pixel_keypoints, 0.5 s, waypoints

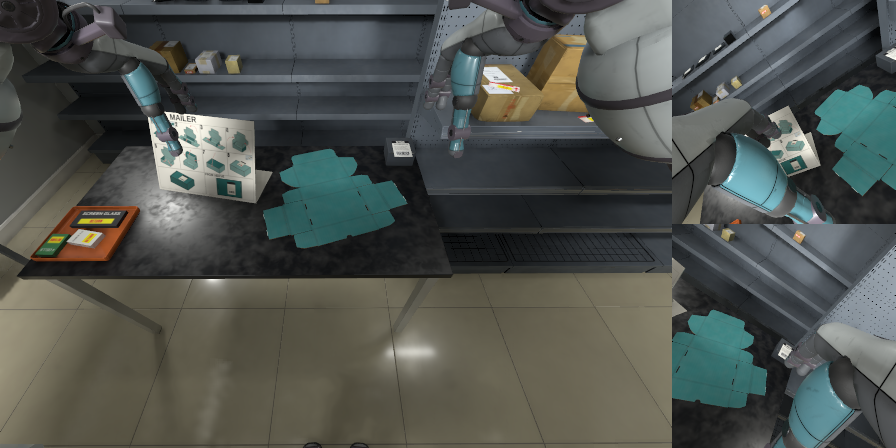R 182 -174 430, 0 62 78, 0 -78 62, 119, tips 21 -14 152, 30 130 154, 6 130 155. L -308 -183 480, 0 62 78, 0 78 -62, 116, tips 48 -1 155, 31 -138 150, 6 -136 154. Base. Head 0 52. Camera 1473, 0 -62 -78

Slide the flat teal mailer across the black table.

R637216499 L296244499330366556341341449t529376439i507462470m501448473 B500500500
